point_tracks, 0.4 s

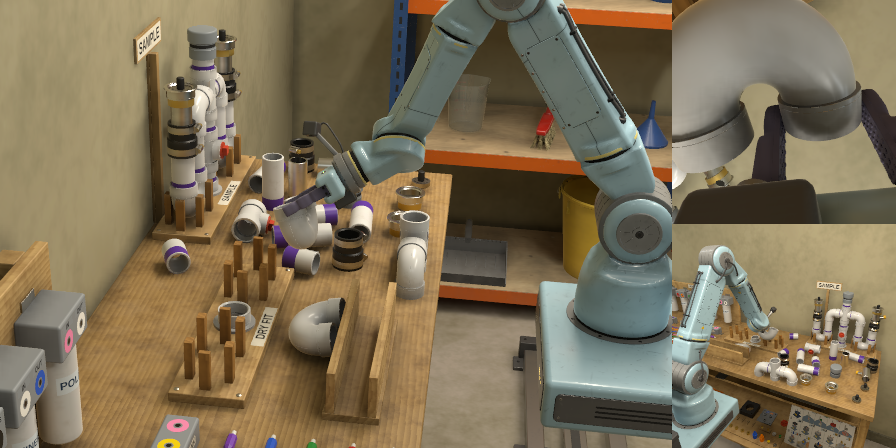R -69 -32 1792, -87 48 9, -1 16 -99, 49. Base. Camera 903, 3 -91 -42
0: (357.5, 166.3, 1.781)
1: (293.2, 199.9, 1.826)
2: (290.9, 206.1, 1.758)
base: (0.000, 0.000, 0.000)

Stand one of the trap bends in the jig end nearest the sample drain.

0: (335.1, 172.3, 1.776)
1: (263.8, 189.1, 1.810)
2: (263.3, 201.2, 1.760)
